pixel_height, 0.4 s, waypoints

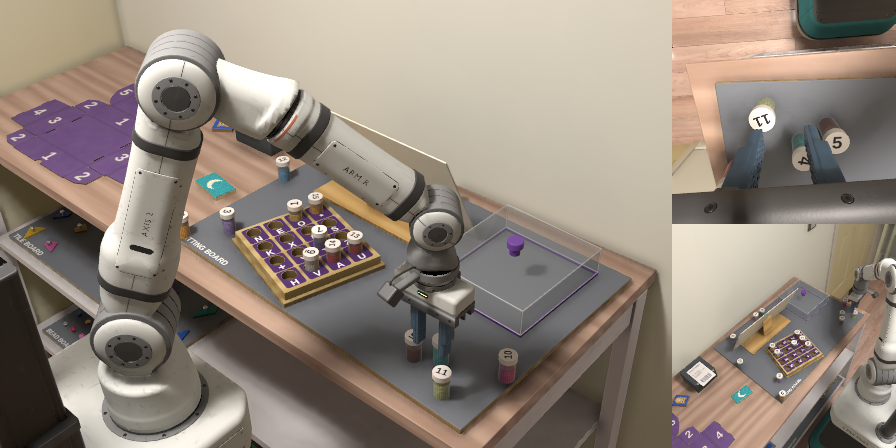R 94 889 938, -1 100 1, -74 -1 67, 36. Base. Camera 996, -3 58 81, 100 5 0

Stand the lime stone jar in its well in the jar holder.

R442361083499500499500 B500500500
